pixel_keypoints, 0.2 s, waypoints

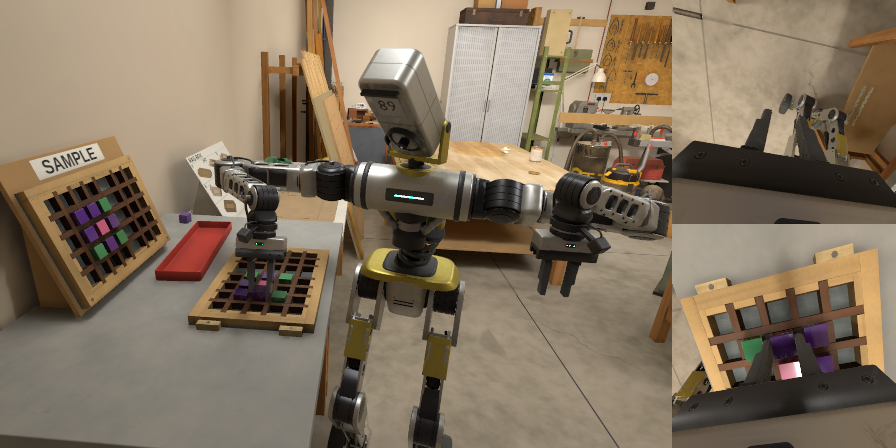R -178 149 977, -5 99 10, -100 -6 5, 31. L 446 133 852, -4 94 35, -99 -7 9, 35. Base. Camera 536, 3 -94 -35

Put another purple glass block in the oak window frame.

R426520502433597502415595502 B500500500
